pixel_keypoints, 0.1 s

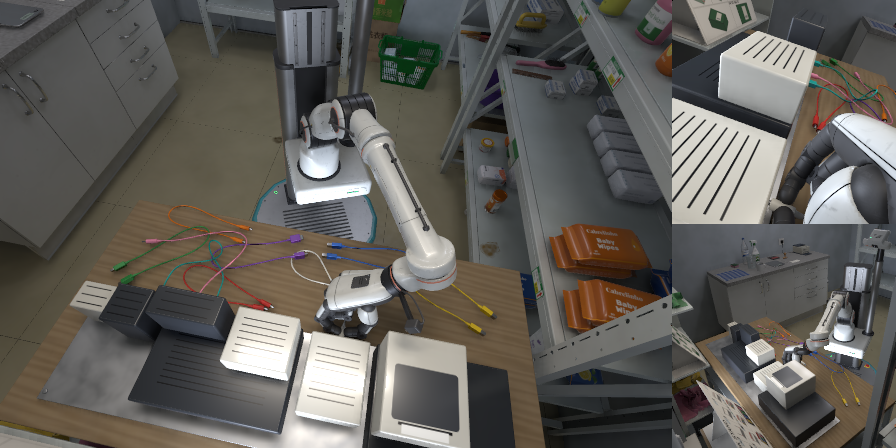R 14 255 772, -12 79 61, -97 -23 10, 0, tips 23 54 155, 26 78 157, 9 65 88, -14 62 78, -32 60 71. Base. Camera 810, 5 -57 -82

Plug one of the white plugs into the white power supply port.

R512614498509665498501662498t504524487i506475482m500500500r500500500l501500501 B500500500
